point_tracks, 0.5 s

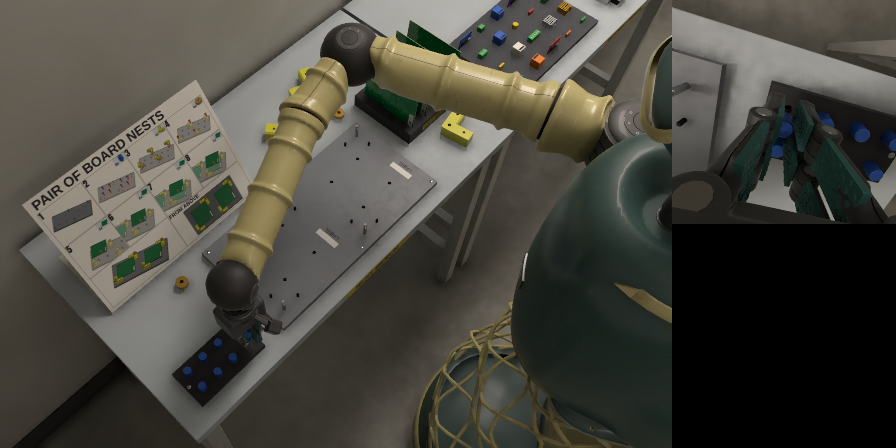R -175 217 1338, -1 50 87, -69 62 -37, 11. Base. Camera 1317, 0 -50 -86
0: (238.8, 309.9, 1.235)
1: (251.6, 328.4, 1.344)
2: (239.8, 339.2, 1.333)
base: (0.000, 0.000, 0.000)

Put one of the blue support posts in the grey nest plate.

0: (263.0, 252.0, 1.256)
1: (272.8, 275.6, 1.365)
2: (263.1, 284.3, 1.355)
